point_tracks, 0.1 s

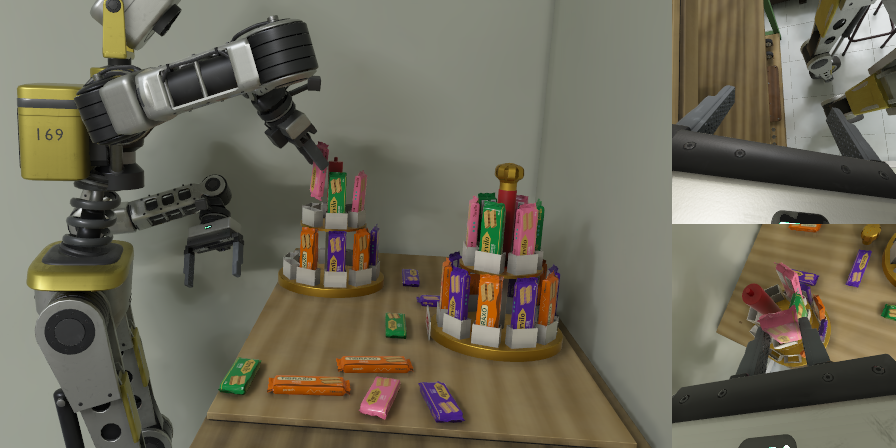R -38 -125 1399, 52 65 56, 48 32 -82, 36. L -265 112 1535, 4 89 -45, -91 22 36, 110. Base. Camera 1292, 4 -98 -20
0: (281.0, 114.0, 1.332)
1: (309.0, 155.4, 1.422)
2: (321.9, 162.6, 1.376)
10: (213.7, 225.0, 1.588)
11: (186.3, 280.7, 1.558)
12: (237.5, 269.2, 1.511)
base: (0.000, 0.000, 0.000)

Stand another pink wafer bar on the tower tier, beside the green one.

0: (273.9, 116.1, 1.359)
1: (302.3, 157.4, 1.447)
2: (316.9, 161.1, 1.403)
10: (213.7, 224.9, 1.588)
11: (186.3, 280.6, 1.558)
12: (237.5, 269.1, 1.511)
